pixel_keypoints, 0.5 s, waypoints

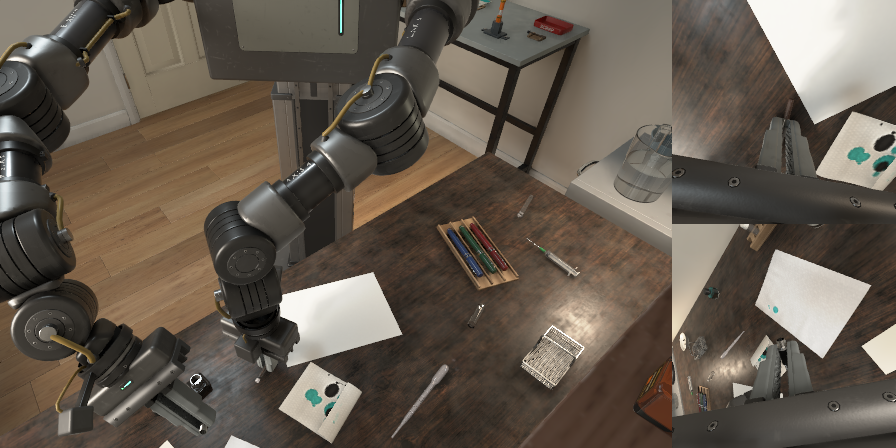R -170 244 562, 64 68 35, -76 64 13, 9. L -115 229 752, 0 71 71, 90 30 -31, 7. Base. Camera 707, 0 -71 -71

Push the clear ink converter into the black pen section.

R288707500370782501359796499 L428611447432685448423673449
